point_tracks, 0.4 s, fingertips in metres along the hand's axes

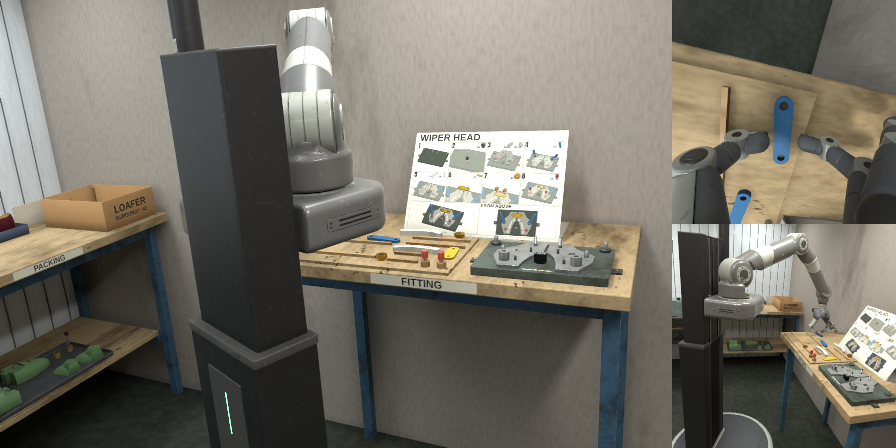R -3 6 1798, 10 95 31, 30 -33 90, 33, tips 0 -30 158, 30 125 157, 0 27 160, -30 125 157. Base. Camera 523, -9 -96 -27
0: (329.9, 185.6, 1.761)
1: (331.2, 228.2, 1.775)
2: (336.7, 222.2, 1.822)
3 thumb: (0.000, -0.030, 0.158)
4 index: (0.030, 0.125, 0.157)
5 middle: (0.000, 0.027, 0.160)
6 ring: (-0.030, 0.125, 0.157)
base: (0.000, 0.000, 0.000)

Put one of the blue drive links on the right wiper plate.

0: (330.4, 189.2, 1.764)
1: (331.6, 231.7, 1.777)
2: (337.1, 225.6, 1.825)
5 middle: (0.000, 0.026, 0.160)
